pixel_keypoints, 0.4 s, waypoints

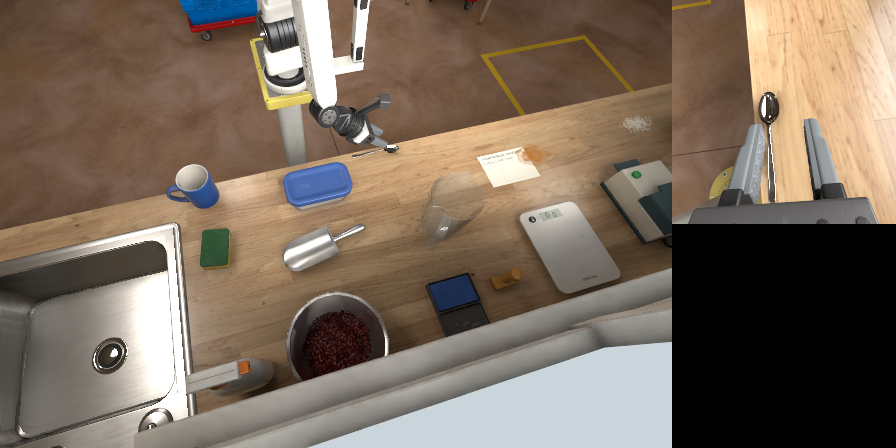R 114 -224 840, 74 13 66, 22 88 -43, 30. Camera 768, 2 -41 -91

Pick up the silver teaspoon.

R511359558539369551543391554
